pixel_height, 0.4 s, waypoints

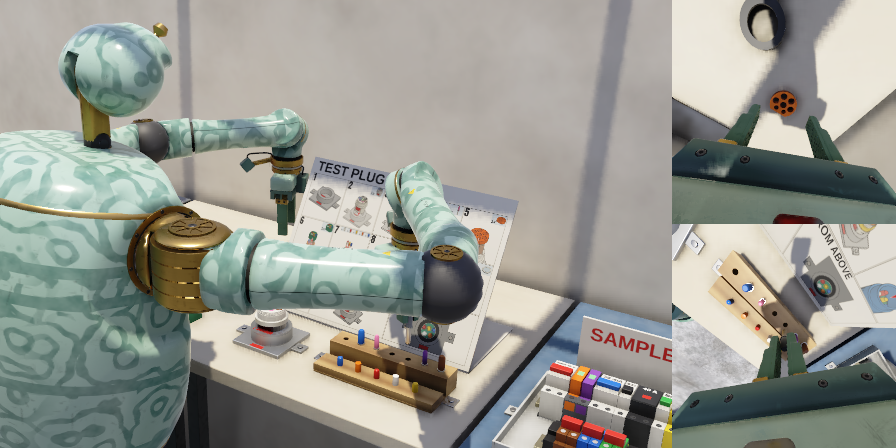R 127 630 1204, 0 100 0, 88 0 48, 10. L -95 672 1693, -1 100 1, 16 -1 99, 65. Base. Camera 748, 1 37 93, 100 -2 0

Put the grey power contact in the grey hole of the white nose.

R369285149500499500497 L286222076 B500500500
